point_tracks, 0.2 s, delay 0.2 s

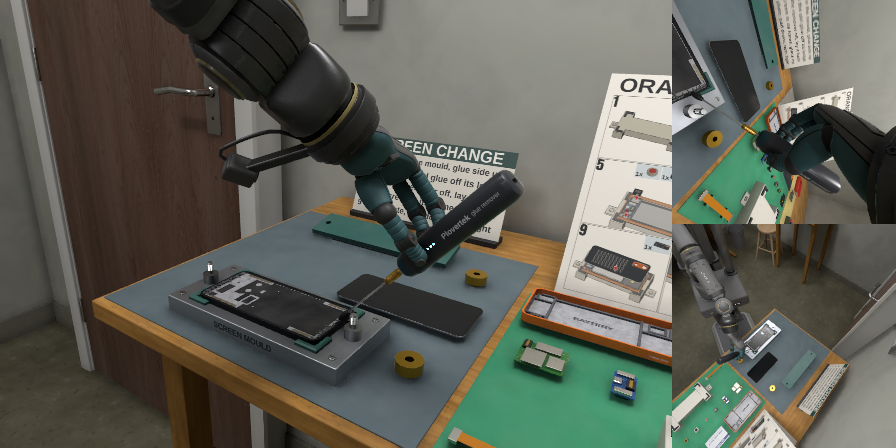R 77 19 414, 45 89 -1, 56 -28 78, 21, tips 12 22 104, 19 55 105, 5 55 106. Base. Camera 286, 2 -94 -34
0: (361.1, 121.4, 0.415)
1: (413.6, 252.3, 0.398)
2: (433.0, 237.6, 0.430)
3: (0.012, 0.022, 0.104)
4: (0.019, 0.055, 0.105)
5: (0.005, 0.055, 0.106)
base: (0.000, 0.000, 0.000)

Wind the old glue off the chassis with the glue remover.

0: (363.2, 121.0, 0.418)
1: (419.2, 248.1, 0.407)
2: (431.3, 238.8, 0.427)
3: (0.014, 0.039, 0.099)
4: (0.019, 0.049, 0.104)
5: (0.005, 0.047, 0.102)
